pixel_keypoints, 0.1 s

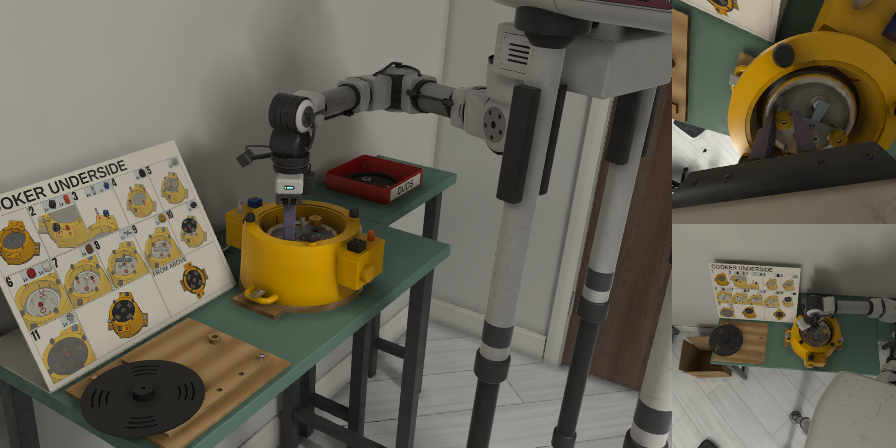R -87 11 1350, -4 91 41, -2 -41 91, 24. Base. Camera 1447, 4 -91 -41

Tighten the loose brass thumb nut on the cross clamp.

R454417500449510509456504491 B500500500
